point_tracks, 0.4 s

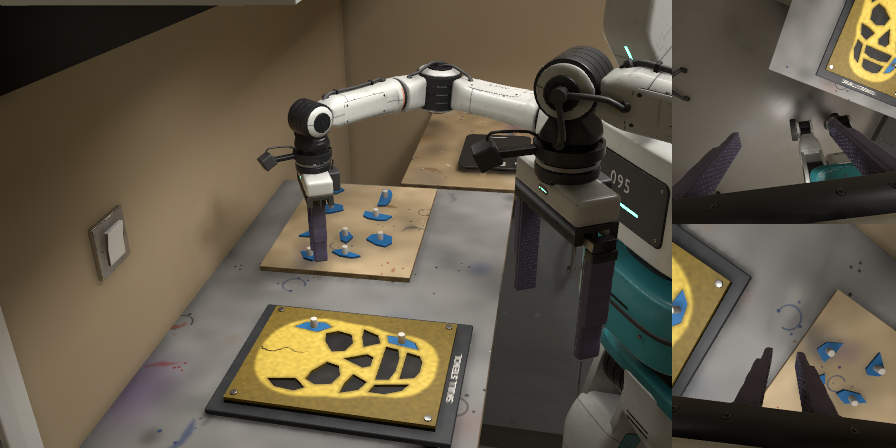R -32 47 1452, 5 89 45, -19 -44 88, 34. L 241 95 853, 6 88 46, -24 -44 87, 128. Base. Camera 779, -6 -89 -46
0: (314.0, 190.2, 1.397)
1: (320.2, 254.9, 1.428)
2: (315.4, 241.6, 1.475)
10: (561.6, 212.5, 0.797)
11: (522.5, 276.0, 0.917)
12: (588.4, 347.9, 0.789)
base: (0.000, 0.000, 0.000)

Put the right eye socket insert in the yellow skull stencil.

0: (318.8, 165.3, 1.498)
1: (327.1, 225.7, 1.530)
2: (318.2, 214.7, 1.575)
10: (561.7, 211.6, 0.797)
11: (522.6, 275.3, 0.917)
12: (588.5, 347.0, 0.789)
